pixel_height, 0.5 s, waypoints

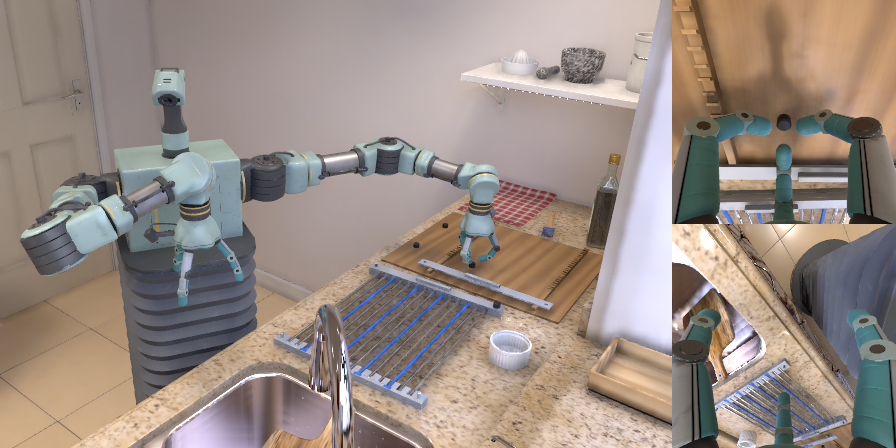R -269 686 1185, 0 100 0, 24 0 97, 142, tips 0 -82 147, 71 41 147, -71 41 147. L 406 848 1610, 0 100 0, 99 0 -12, 30, tips 0 23 133, 20 -12 132, -19 -11 132. Base. Camera 1128, 1 42 91, 100 -2 0

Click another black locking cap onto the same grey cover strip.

R199279442i500500500m500500500 L471264263500500500501t500500499i500500500m499500500 B500500500
